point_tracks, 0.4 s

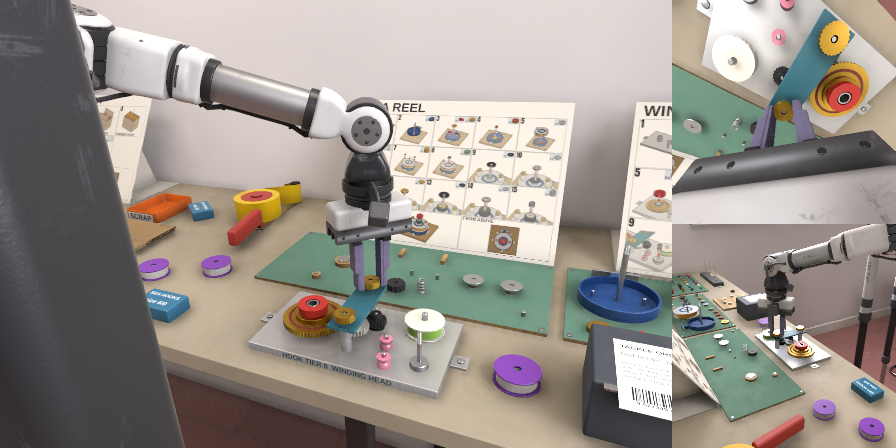R 50 80 703, 5 92 38, -95 17 -28, 24. Base. Camera 411, -5 -92 -38
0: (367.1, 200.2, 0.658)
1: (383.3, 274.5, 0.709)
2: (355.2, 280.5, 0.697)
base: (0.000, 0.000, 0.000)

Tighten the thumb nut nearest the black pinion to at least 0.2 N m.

0: (366.6, 200.5, 0.657)
1: (374.5, 279.7, 0.696)
2: (363.1, 276.0, 0.708)
